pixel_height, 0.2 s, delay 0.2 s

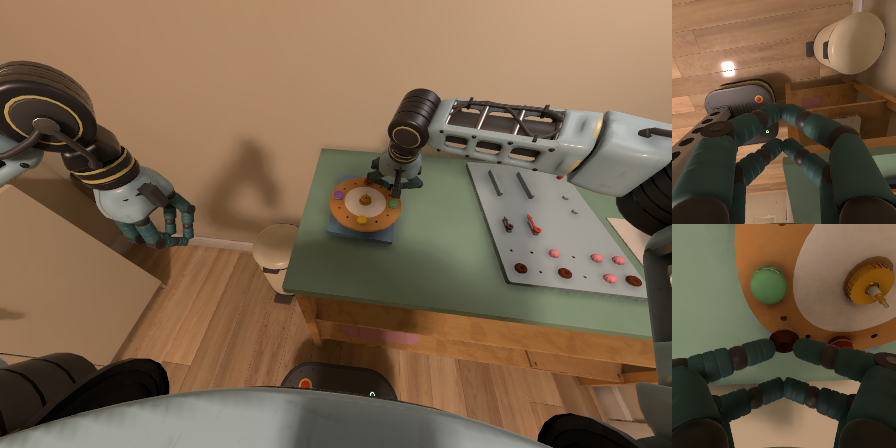R 143 387 429, 8 92 38, -98 0 21, 12, tips 19 -14 109, 19 14 109, -19 5 108, -19 -6 108. L -285 329 227, 1 100 0, 28 -1 96, 0, tips 18 5 130, 19 -8 130, -19 -8 131, -19 5 131. Base. Camera 455, 0 80 60, 100 0 0

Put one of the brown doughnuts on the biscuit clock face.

R391185052500500500488t500506496i500488491m500492494r500508494 L175233126500500500500t500498499i500503498m500504498r500496498 B500500500
